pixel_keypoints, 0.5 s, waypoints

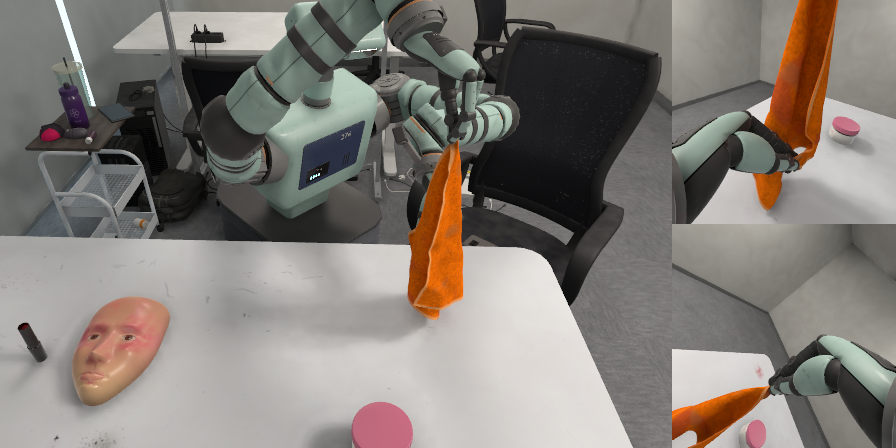R 142 -110 587, 8 91 40, 55 29 -78, 0, tips 12 36 105, 18 40 105, 4 41 107. L 127 30 755, -54 84 -7, -74 -43 52, 0, tips 12 -36 105, 17 -43 106, 4 -37 104. Camera 603, 0 -80 -61

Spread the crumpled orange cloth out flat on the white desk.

R620198500t503524490i498486494m500491495 L623430500576522501589533498t502477490i499516493m500505497
